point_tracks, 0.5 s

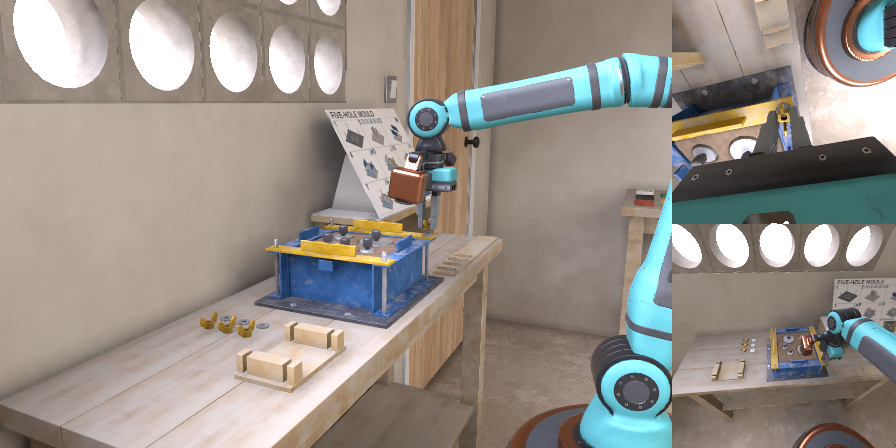R 200 -2 1277, 1 98 19, 88 8 -46, 17. Camera 385, -1 -98 -20
0: (427.9, 166.8, 1.253)
1: (418.8, 221.2, 1.285)
2: (434.9, 222.6, 1.268)

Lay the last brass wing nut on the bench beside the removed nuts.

0: (412.5, 150.0, 1.214)
1: (407.2, 206.8, 1.241)
2: (416.1, 207.5, 1.232)
